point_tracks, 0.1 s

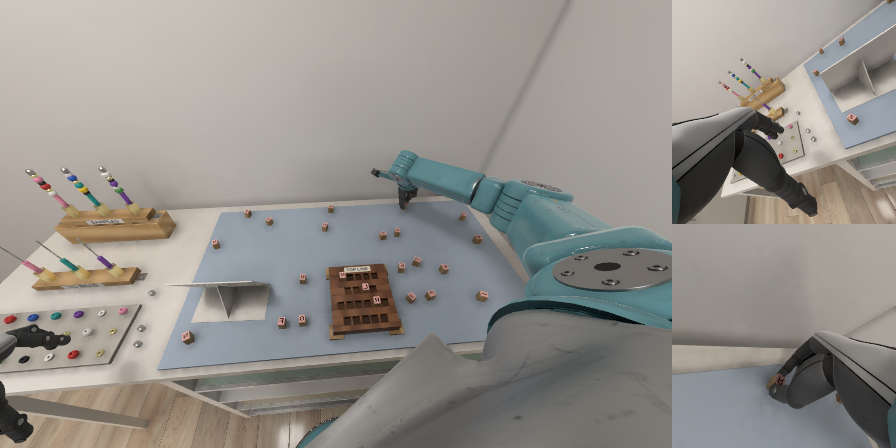R 239 -72 801, 0 70 71, 67 -53 52, 4, tips 15 33 124, 15 61 125, 6 43 70. L -421 224 328, 0 71 70, 40 65 -65, 96, tips 15 12 123, 21 -106 124, 4 -106 125. Base. Head -35 45. Camera 551, 0 -71 -71
0: (411.7, 172.6, 0.716)
1: (401.9, 204.0, 0.795)
2: (405.5, 200.7, 0.807)
3: (0.015, 0.033, 0.124)
4: (0.015, 0.061, 0.125)
5: (0.006, 0.043, 0.070)
10: (-62.1, 354.4, 0.244)
11: (19.8, 430.5, 0.290)
12: (55.9, 340.5, 0.366)
13: (0.015, 0.012, 0.123)
14: (0.021, -0.106, 0.124)
15: (0.004, -0.106, 0.125)
base: (0.000, 0.000, 0.000)
head: (-0.611, 0.785)

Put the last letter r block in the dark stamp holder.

0: (412.5, 169.4, 0.705)
1: (402.9, 201.2, 0.785)
2: (405.8, 198.3, 0.795)
3: (0.016, 0.047, 0.119)
4: (0.018, 0.046, 0.120)
5: (0.006, 0.043, 0.068)
10: (-62.3, 354.4, 0.244)
11: (19.7, 430.6, 0.290)
12: (55.9, 340.5, 0.366)
head: (-0.609, 0.785)
